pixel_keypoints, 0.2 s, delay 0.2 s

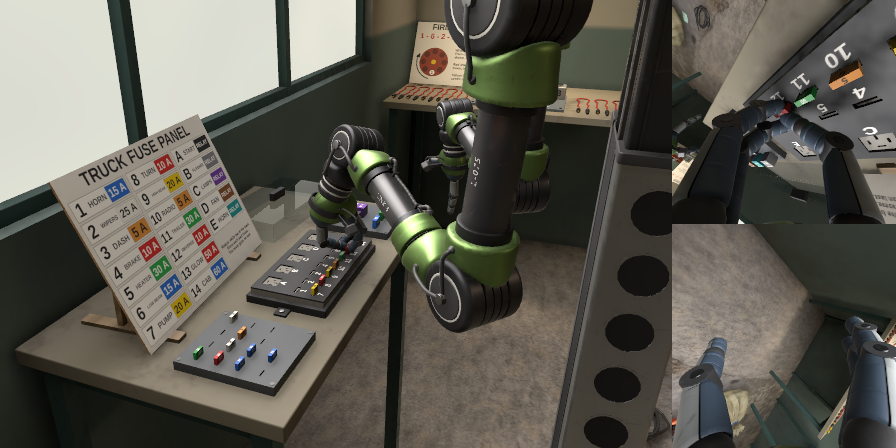R 284 -103 1619, -12 47 88, -31 -86 41, 126, tips 0 -75 146, 12 74 147, -12 74 147. L 18 41 1190, 21 65 73, -90 41 -11, 0, tips 0 4 143, 12 -8 145, -12 -1 144. Base. Camera 572, 0 -91 -41

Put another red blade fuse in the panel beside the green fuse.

R616406500i500500500m500500500 L503469494503530499513526499t500504500i500496500m500496500 B500500500
